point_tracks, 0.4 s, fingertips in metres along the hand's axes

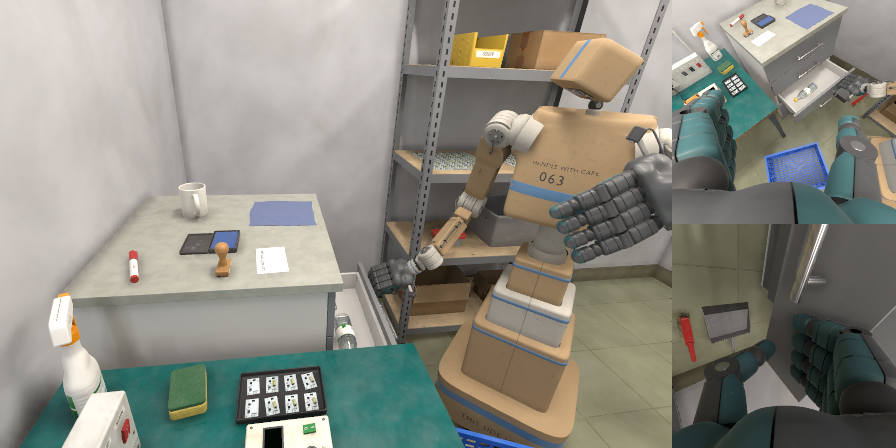R 164 270 1452, -75 53 39, -65 -46 -61, 22, tips 0 -26 180, 43 22 183, 14 22 183, -14 22 183, -43 22 183. L 453 -7 679, -77 39 51, 46 -22 86, 156, tips 0 97 180, 43 -93 183, 14 -93 183, -14 -93 183, -43 -93 183. Camera 1362, 4 -91 -42
0: (398.5, 274.5, 1.405)
1: (377.6, 290.0, 1.465)
2: (371.7, 286.5, 1.439)
3 thumb: (0.000, -0.026, 0.180)
4 index: (0.043, 0.022, 0.183)
5 middle: (0.014, 0.022, 0.183)
6 ring: (-0.014, 0.022, 0.183)
7 little: (-0.043, 0.022, 0.183)
10: (645.0, 192.5, 0.618)
11: (564.8, 210.7, 0.755)
12: (575.0, 229.8, 0.603)
13 thumb: (0.000, 0.097, 0.180)
14 index: (0.043, -0.093, 0.183)
15 middle: (0.014, -0.093, 0.183)
16 ring: (-0.014, -0.093, 0.183)
17 little: (-0.043, -0.093, 0.183)

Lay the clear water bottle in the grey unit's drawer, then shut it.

0: (375.4, 275.8, 1.389)
1: (355.4, 291.7, 1.449)
2: (348.7, 288.0, 1.421)
4 index: (0.043, 0.024, 0.184)
5 middle: (0.014, 0.024, 0.184)
6 ring: (-0.014, 0.024, 0.184)
7 little: (-0.043, 0.026, 0.184)
10: (644.3, 192.6, 0.618)
11: (564.2, 210.7, 0.755)
12: (574.3, 229.8, 0.604)
